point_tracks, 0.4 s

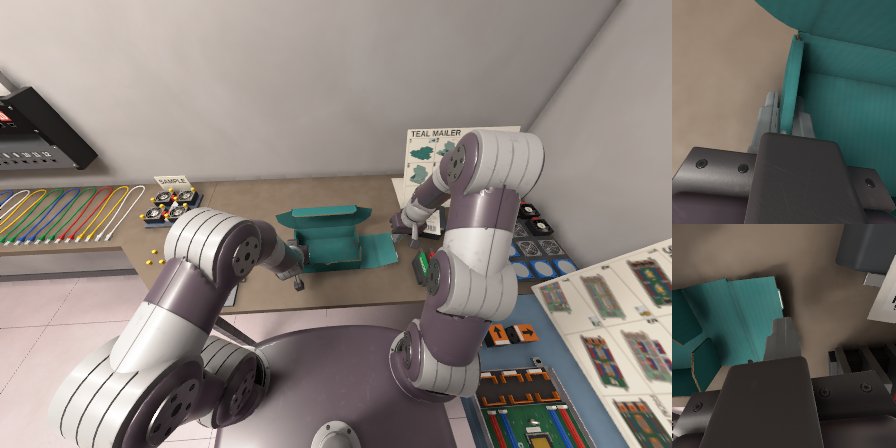R 208 48 765, -11 51 85, 99 1 12, 0. L -138 89 776, -9 -5 100, 100 -5 8, 14. Base. Head -5 52. Camera 1541, 0 -62 -79
0: (410.0, 218.6, 0.662)
1: (393.2, 237.0, 0.763)
2: (398.8, 237.0, 0.766)
10: (291.6, 255.4, 0.656)
11: (300.2, 248.4, 0.777)
12: (290.3, 249.0, 0.774)
base: (0.000, 0.000, 0.000)
head: (-0.086, 0.907)

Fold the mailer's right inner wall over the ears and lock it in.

0: (413.5, 225.7, 0.693)
1: (395.8, 242.5, 0.793)
2: (401.2, 242.6, 0.796)
10: (292.2, 256.5, 0.660)
11: (299.5, 248.8, 0.781)
12: (290.8, 249.3, 0.778)
